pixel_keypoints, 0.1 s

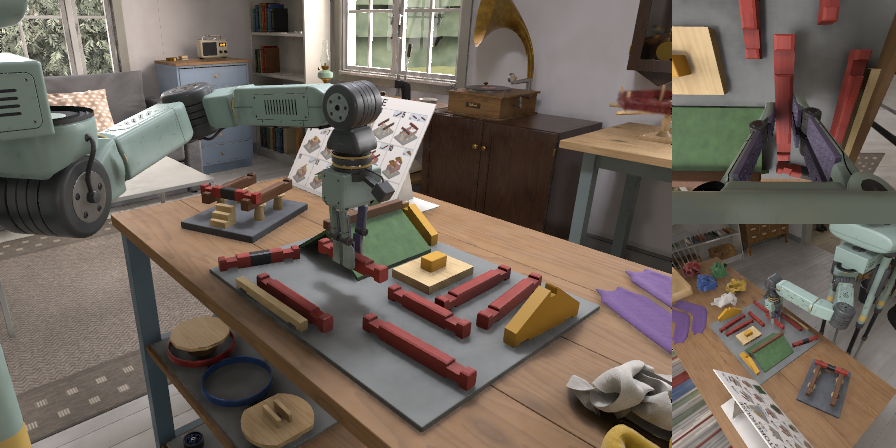R 26 48 879, 0 93 37, -77 24 -59, 19. Base. Camera 1253, 0 -93 -37

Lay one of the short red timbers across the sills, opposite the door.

R507411520513509516500515522 B500500500
